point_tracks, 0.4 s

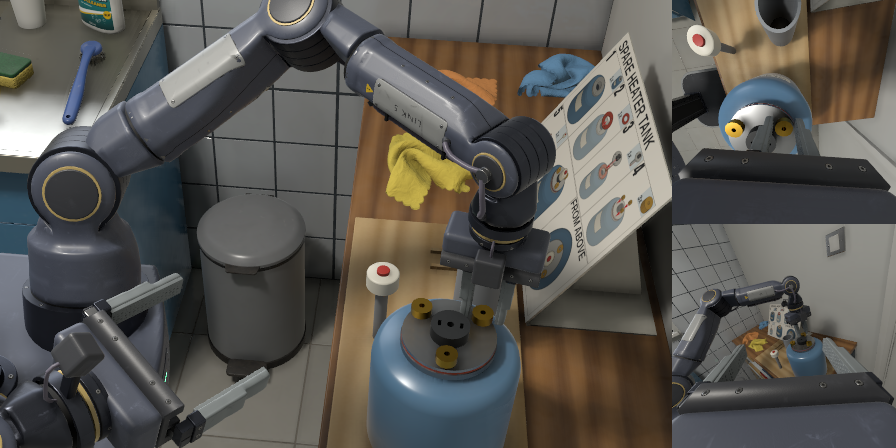R -109 95 799, 70 -35 63, 67 64 -39, 110. L 174 99 1091, -2 75 66, 95 23 -23, 30. Base. Camera 1773, 2 -75 -66
0: (89.2, 398.2, 0.723)
1: (164.1, 283.3, 0.824)
2: (256.8, 386.1, 0.773)
10: (496.9, 231.5, 1.012)
11: (504.0, 312.6, 1.085)
12: (462.0, 302.1, 1.096)
base: (0.000, 0.000, 0.000)

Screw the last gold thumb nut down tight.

0: (89.3, 398.1, 0.723)
1: (164.2, 283.3, 0.824)
2: (256.9, 386.0, 0.774)
10: (499.2, 233.0, 1.010)
11: (497.2, 318.6, 1.078)
12: (472.5, 298.6, 1.101)
